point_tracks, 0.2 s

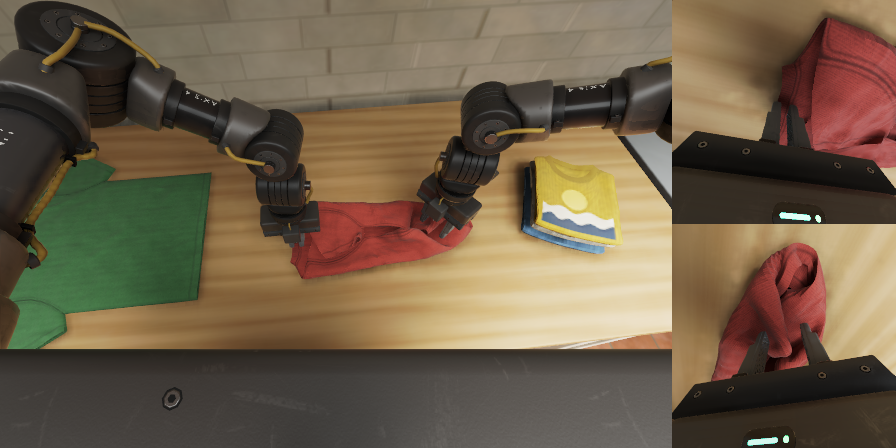R 218 1 697, 0 50 87, 65 66 -38, 45. L -88 38 705, 0 50 87, 99 -9 5, 10. Base. Head 0 60. Camera 645, 0 -50 -87
0: (450.9, 191.5, 0.593)
1: (422.6, 213.8, 0.709)
2: (445.3, 233.1, 0.685)
10: (288.3, 211.3, 0.601)
11: (302.2, 239.2, 0.706)
12: (288.6, 240.5, 0.704)
base: (0.000, 0.000, 0.000)
head: (0.000, 1.052)

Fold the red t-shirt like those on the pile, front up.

0: (450.3, 192.2, 0.595)
1: (422.2, 214.3, 0.711)
2: (444.7, 233.6, 0.687)
10: (288.3, 211.4, 0.602)
11: (302.2, 239.2, 0.707)
12: (288.6, 240.6, 0.705)
head: (-0.003, 1.051)
